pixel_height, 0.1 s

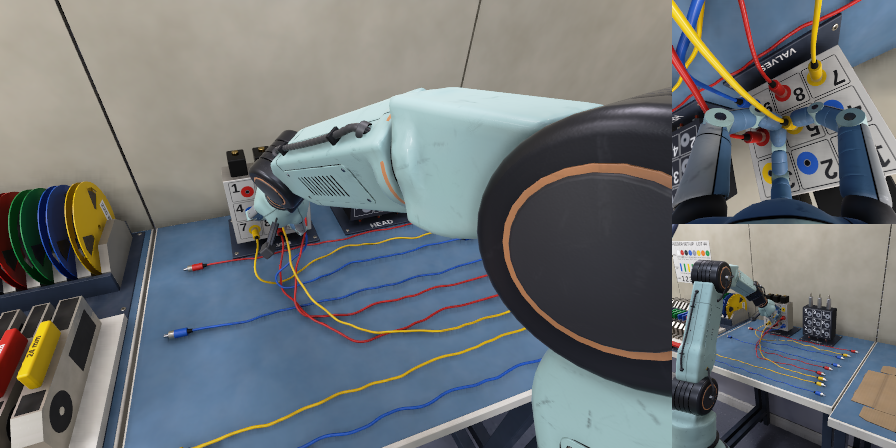R -111 389 533, -20 74 64, -71 -56 43, 7, tips 0 -11 130, 13 9 134, -7 -3 129. Base. Head -18 38. Camera 488, 0 61 79, 100 0 0

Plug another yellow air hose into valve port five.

R279209099500501500508t500519486i470482468m525493475 B500500500
